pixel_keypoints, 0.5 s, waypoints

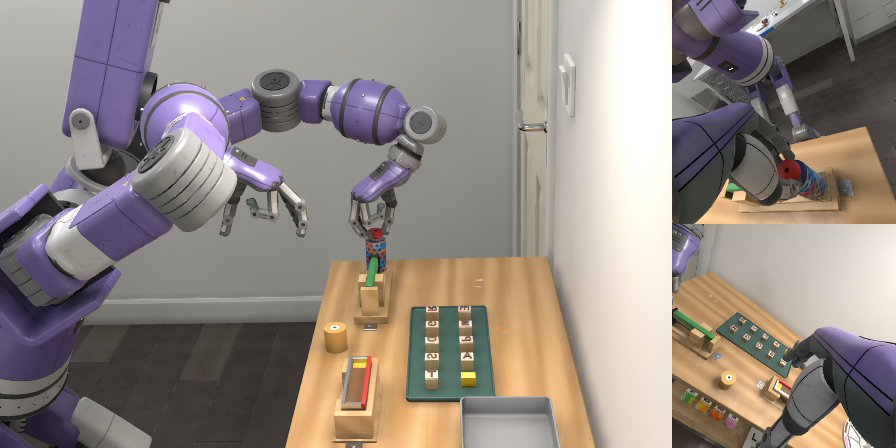R -112 6 1391, 8 92 39, 99 -4 -11, 96, tips 15 -12 123, 24 105 124, 6 106 125, -10 40 66. L 73 12 1710, 7 92 39, 96 -18 23, 20, tips 15 -27 124, 24 -63 126, 6 -62 125, -10 -40 63. Base. Camera 796, -8 -92 -39

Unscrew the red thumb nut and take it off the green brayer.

R418394500t500500500i500500500m499500500r500500500 L534419500541504503534511498t502484496i498509497m499507497r500499495 B500500500
